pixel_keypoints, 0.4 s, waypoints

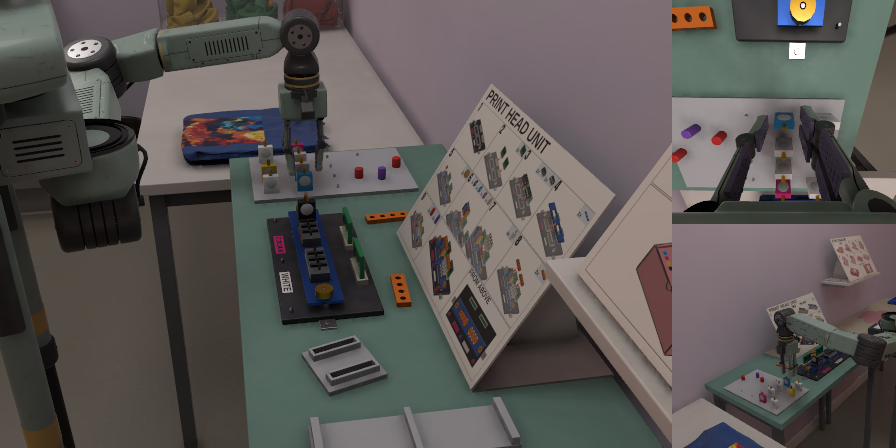R -59 -118 1441, 1 88 47, -99 9 -13, 40. Base. Camera 644, -1 -88 -47

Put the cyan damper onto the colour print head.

R467336509479424508458426510 B500500500
